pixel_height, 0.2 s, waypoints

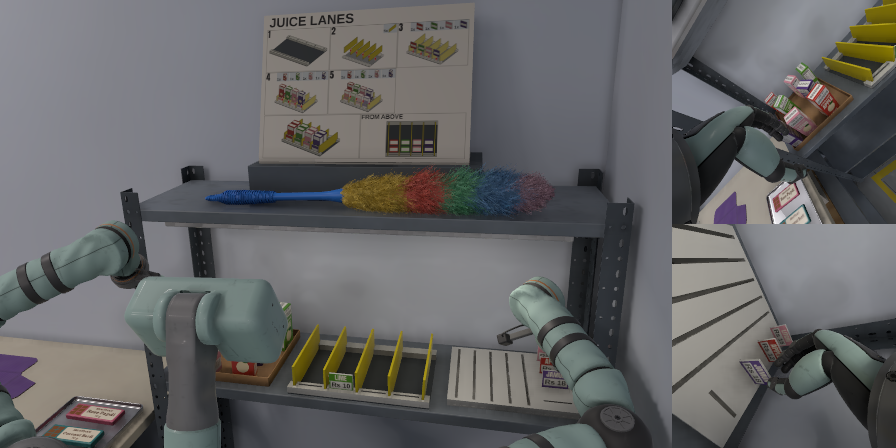R 410 590 963, 37 92 -9, 24 0 97, 16, tips 13 25 104, 18 54 105, 4 54 105. L -349 460 948, 0 100 0, -24 0 -97, 48, tips 12 -9 104, 17 -70 105, 4 -70 105. Base. Camera 648, -1 29 96, 100 4 0

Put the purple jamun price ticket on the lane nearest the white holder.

R555366046500500500501t500500500i500500500m500500500 L161318188500500500501t500500500i500500500 B500500500
